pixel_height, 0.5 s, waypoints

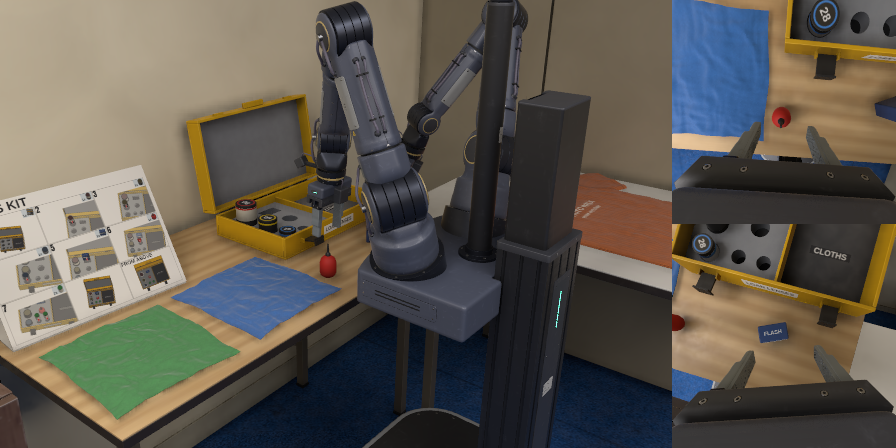R 152 644 1776, -33 94 11, 31 0 95, 84. L -19 650 1553, -7 100 5, 63 0 78, 65. Base. Camera 778, 0 38 92, 100 0 0

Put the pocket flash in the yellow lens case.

R384197123500489499500 L328227128500500500500
